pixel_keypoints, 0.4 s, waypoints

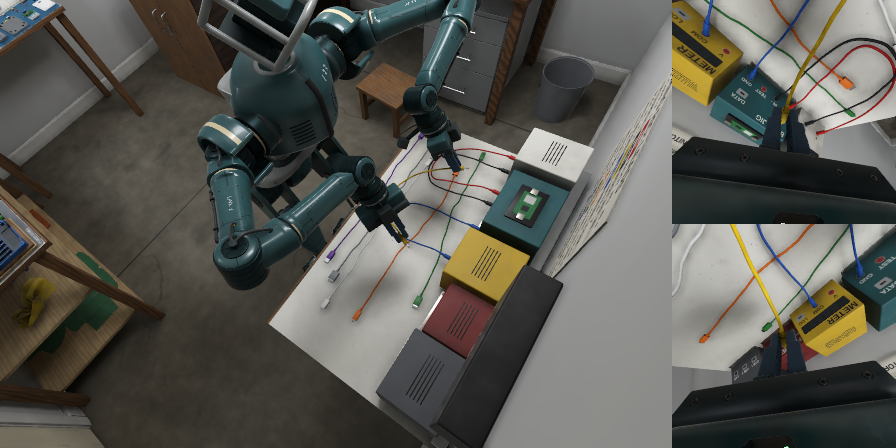R 154 26 917, 53 66 53, 82 -57 -10, 9. L 307 -151 983, 56 63 54, 20 -74 64, 9. Base. Camera 982, -15 -48 -86

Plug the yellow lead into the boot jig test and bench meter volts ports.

R577480534600517541604507544 L631383530642443513640448521 B500500500
